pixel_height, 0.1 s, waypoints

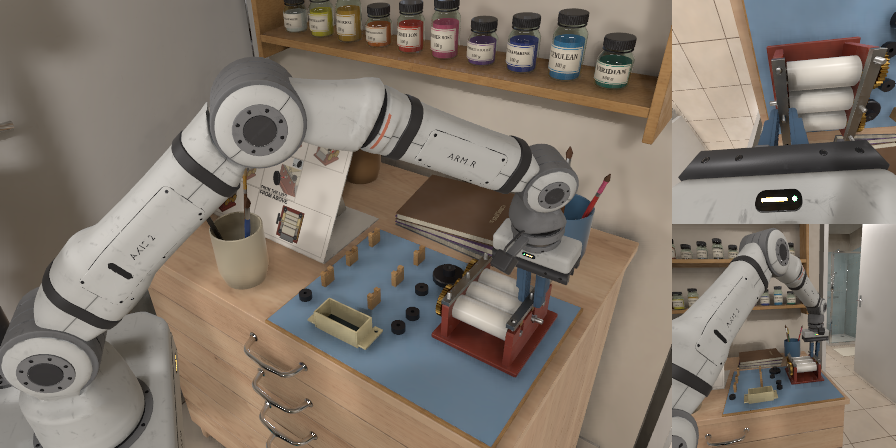R 258 608 662, 9 99 11, -77 1 63, 13. Camera 722, -4 57 82, 100 7 0

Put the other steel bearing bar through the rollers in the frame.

R530299105500500501487
